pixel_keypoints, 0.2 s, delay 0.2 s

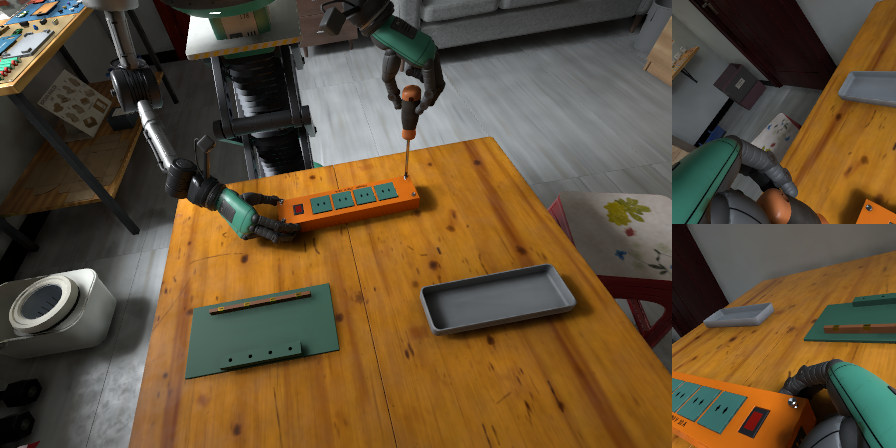R -103 -18 725, 83 6 55, 37 69 -62, 68, tips 15 6 124, 23 90 125, 6 88 125, -10 43 56, -22 42 51. L 129 -210 601, 15 62 77, -93 -19 33, 24, tips 14 -27 124, 23 -65 125, 6 -67 126, -10 -43 56, -21 -38 54. Base. Camera 1237, -10 -64 -77

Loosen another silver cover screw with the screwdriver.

R393479499446469493455504506t502530496i499484500m500483497r500499500l501500500 L577217496566325488581319514t503473491i498512496m499515494r500500500l501500500 B500500500
